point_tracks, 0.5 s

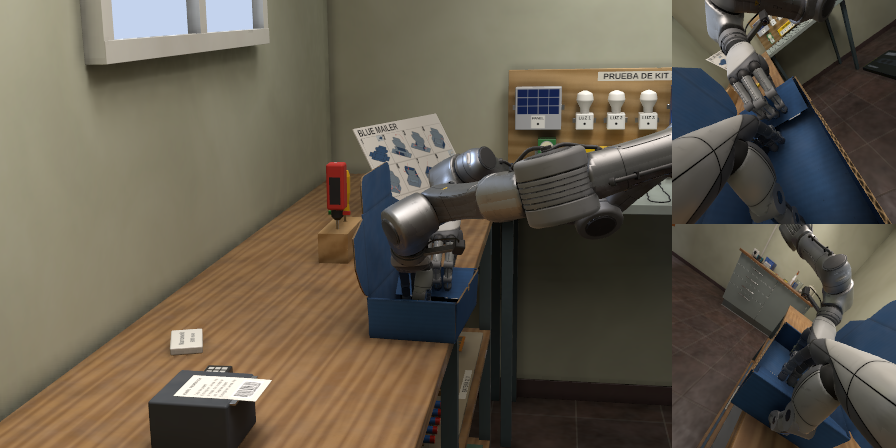R 214 112 1899, -3 100 3, -29 2 -96, 45, tips 14 23 134, 25 82 135, 6 84 135, -11 81 131. L 155 169 1793, 3 97 24, -12 24 -96, 100, tips 9 6 133, 25 -112 135, 6 -108 136, -11 -113 132. Base. Camera 566, -3 -98 -21
0: (447.4, 218.8, 1.895)
1: (448.3, 279.2, 1.930)
2: (442.2, 281.9, 1.868)
3: (0.014, 0.023, 0.134)
4: (0.025, 0.082, 0.135)
5: (0.006, 0.084, 0.135)
6: (-0.011, 0.081, 0.131)
10: (419.2, 252.2, 1.764)
11: (418.3, 326.5, 1.735)
12: (420.6, 304.7, 1.850)
13: (0.009, 0.006, 0.133)
14: (0.025, -0.112, 0.135)
15: (0.006, -0.108, 0.136)
16: (-0.011, -0.113, 0.132)
base: (0.000, 0.000, 0.000)

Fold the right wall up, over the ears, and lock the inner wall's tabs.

0: (443.5, 227.8, 1.867)
1: (447.3, 281.0, 1.929)
2: (442.2, 291.3, 1.881)
3: (0.014, 0.030, 0.133)
4: (0.025, 0.077, 0.135)
5: (0.006, 0.081, 0.135)
6: (-0.011, 0.077, 0.131)
10: (418.4, 262.2, 1.767)
11: (418.8, 335.9, 1.734)
12: (420.9, 316.2, 1.849)
13: (0.010, 0.005, 0.133)
15: (0.004, -0.107, 0.138)
16: (-0.011, -0.114, 0.132)
